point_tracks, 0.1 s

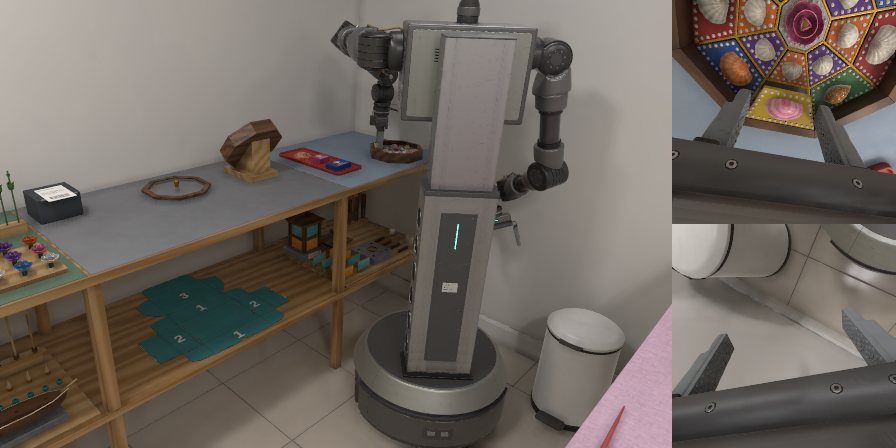R 636 86 2057, 28 96 9, -94 25 23, 110. L 180 -335 2232, -3 91 40, 2 40 -91, 65. Base. Camera 1423, 3 -91 -40
0: (493.5, 215.4, 2.046)
1: (518.7, 241.4, 2.042)
2: (484.2, 249.5, 2.072)
10: (380.3, 113.5, 2.183)
11: (379.4, 145.1, 2.193)
12: (377.5, 139.6, 2.271)
base: (0.000, 0.000, 0.000)

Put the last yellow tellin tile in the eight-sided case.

0: (493.5, 215.4, 2.046)
1: (518.6, 241.4, 2.042)
2: (484.2, 249.5, 2.072)
10: (379.5, 116.7, 2.189)
11: (378.5, 148.0, 2.201)
12: (376.9, 142.8, 2.274)
